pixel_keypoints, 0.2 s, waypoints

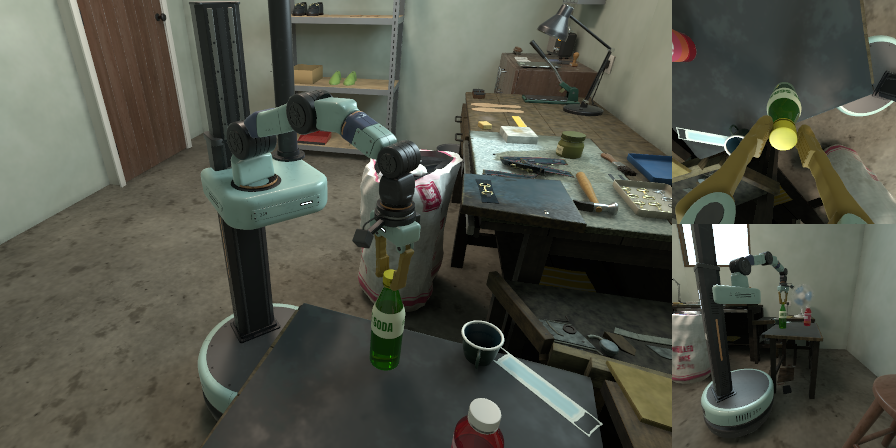R 101 94 753, 1 87 49, -50 -42 76, 30. Camera 1167, 0 -87 -49

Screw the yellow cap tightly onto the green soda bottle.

R557495504560589509547571499
